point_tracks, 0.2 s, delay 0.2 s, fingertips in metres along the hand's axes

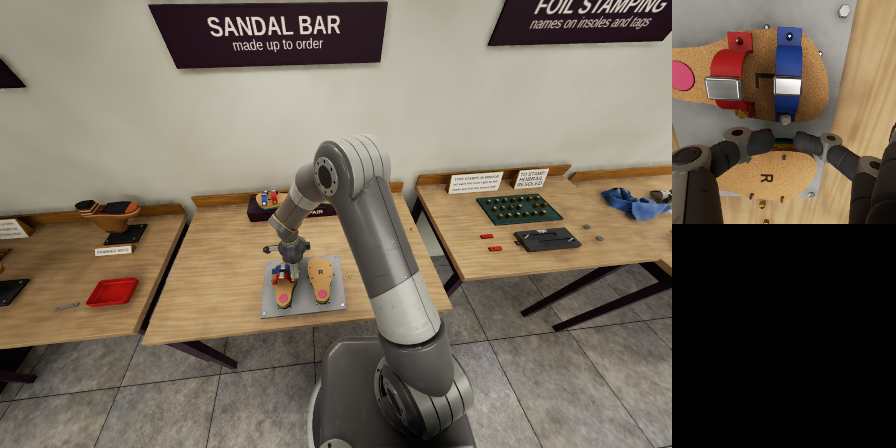R -159 172 916, 0 65 76, -10 -76 64, 18, tips 0 -22 159, 30 123 159, 0 20 160, -30 122 159. Base. Camera 1700, 0 -65 -76
0: (291.8, 248.5, 0.825)
1: (296.0, 269.2, 0.904)
2: (296.1, 260.9, 0.928)
3 thumb: (0.000, -0.022, 0.159)
4 index: (0.030, 0.123, 0.159)
5 middle: (0.000, 0.020, 0.160)
6 ring: (-0.030, 0.122, 0.159)
base: (0.000, 0.000, 0.000)

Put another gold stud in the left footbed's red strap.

0: (316.3, 249.3, 0.822)
1: (318.0, 270.6, 0.899)
2: (318.2, 261.2, 0.927)
3 thumb: (0.000, -0.024, 0.157)
4 index: (0.030, 0.123, 0.158)
5 middle: (0.000, 0.022, 0.160)
6 ring: (-0.030, 0.123, 0.158)
